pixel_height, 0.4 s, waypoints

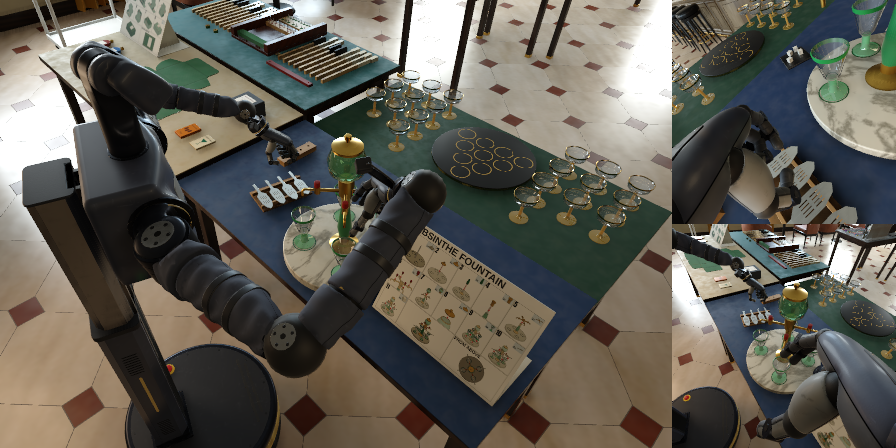R 55 670 715, -49 87 7, 14 0 99, 80, tips 15 -1 125, 24 94 125, 6 94 125, -10 41 66, -22 39 59. L -163 1033 1344, 7 96 -27, -98 1 -22, 13, tips 17 -27 107, 17 -67 108, 6 -43 74, -10 -40 66, -21 -39 60. Base. Camera 1193, 1 70 72, 100 -2 0

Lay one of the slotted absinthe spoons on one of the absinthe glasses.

R359214521500500501501t500500500i500500500m500500500r500500500l500500500 L284164159500500501500t500500500i499500500m500500500l500500500 B500500499
